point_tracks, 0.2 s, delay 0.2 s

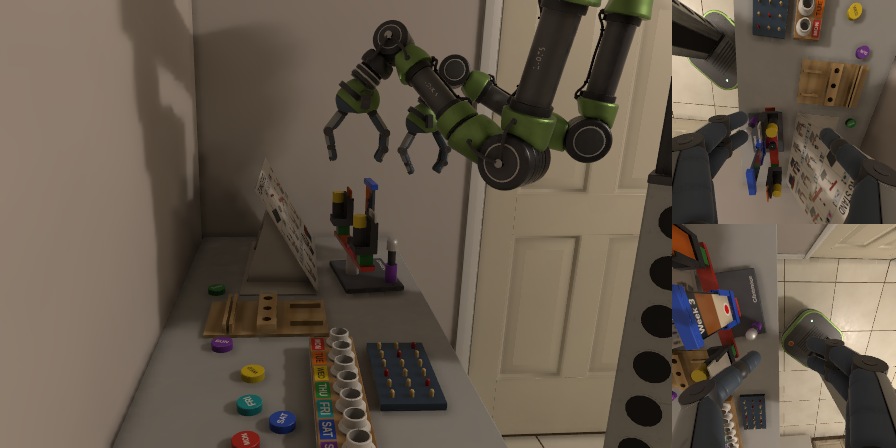R 218 -141 1471, 4 95 31, 98 -9 16, 50, tips 0 -34 146, 12 33 147, -12 33 146. L 43 -148 1258, -2 96 28, -100 0 -8, 79, tips 0 49 146, 12 -47 147, -12 -47 147. Base. Camera 578, 2 -96 -28
0: (423.5, 117.0, 1.434)
1: (409.6, 167.0, 1.466)
2: (436.7, 164.8, 1.477)
3: (0.000, -0.034, 0.146)
4: (0.012, 0.033, 0.147)
5: (-0.012, 0.033, 0.146)
10: (357.0, 94.7, 1.225)
11: (331.8, 152.5, 1.254)
12: (378.4, 152.9, 1.262)
13: (0.000, 0.049, 0.146)
14: (0.012, -0.047, 0.147)
15: (-0.012, -0.047, 0.147)
base: (0.000, 0.000, 0.000)

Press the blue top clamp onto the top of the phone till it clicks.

done
